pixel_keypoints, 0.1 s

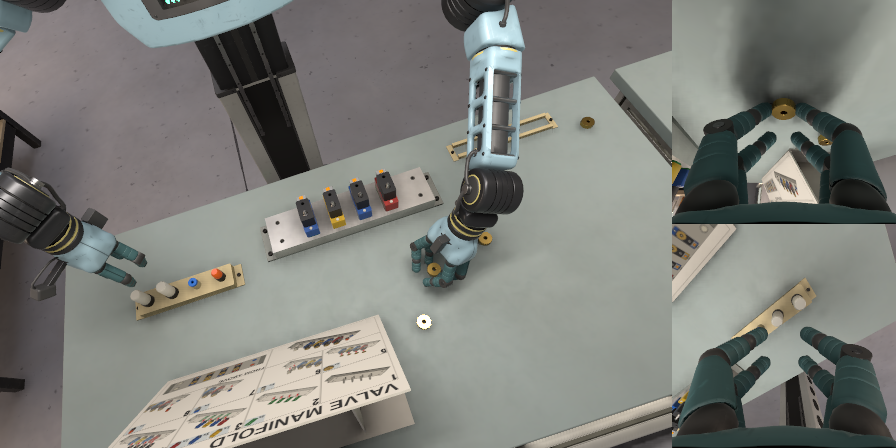R -367 75 684, 14 43 89, -93 -26 27, 33, tips 18 -24 131, 19 25 131, -19 25 131, -19 -24 131. L 179 89 756, -23 62 75, 52 73 -44, 22, tips 19 19 132, 19 -20 132, -19 -16 131, -19 16 131. Base. Camera 763, -14 -43 -89

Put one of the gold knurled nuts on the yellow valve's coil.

R237523500i500499500m500500500r500500500 L621511500596576505588560495t500492496i500513494m500510495r500490495 B500500500
